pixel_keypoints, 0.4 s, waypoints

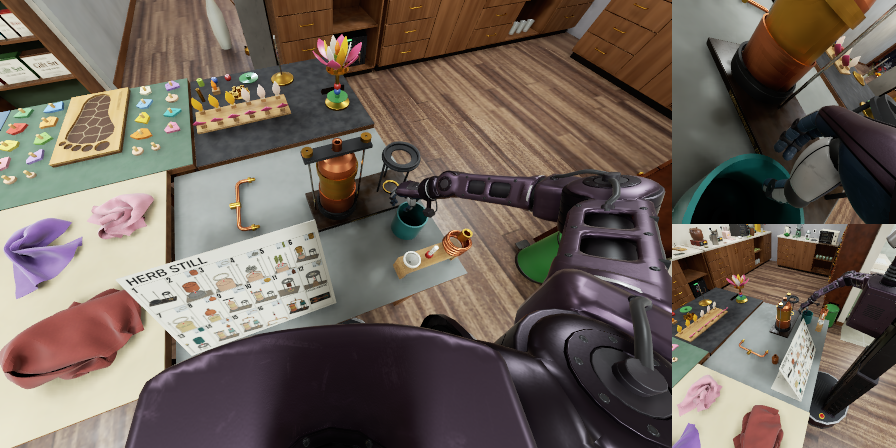R 210 -60 734, 1 48 88, -76 -57 32, 28, tips 12 19 104, 19 60 105, 5 59 105, -8 34 55, -18 33 50. Base. Camera 715, 0 -47 -88

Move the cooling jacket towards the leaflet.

R571445536568484529554470532t500500500i500500500m500501500r500500500l500500499 B500500500
